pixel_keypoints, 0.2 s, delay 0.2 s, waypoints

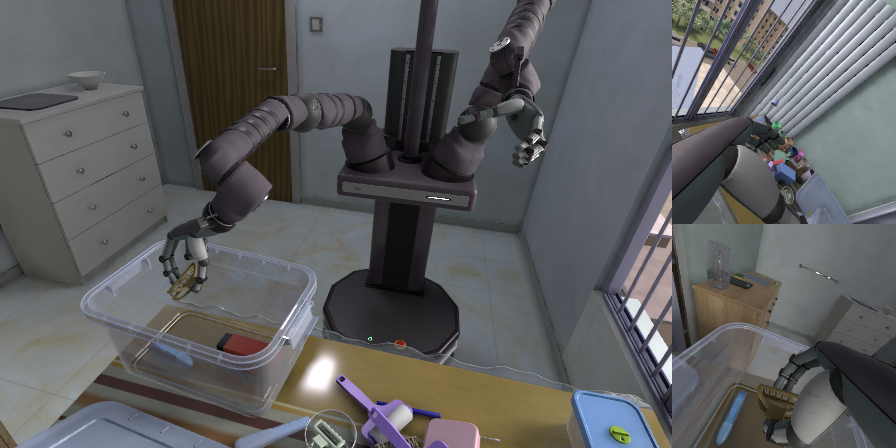R -308 116 787, -19 94 30, -90 -29 34, 37, tips 15 12 140, 24 64 141, 6 64 141, -10 36 58, -23 35 53. L 294 -172 732, -83 46 -33, -55 -57 61, 114, tips 15 24 137, 21 -109 141, 4 -109 141, -13 -110 136, -28 -111 118. Camera 688, 2 -86 -51

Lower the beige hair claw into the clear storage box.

R359533534362616535346605529t500504500i499499500m500498499r501499502l500499502 L694330500
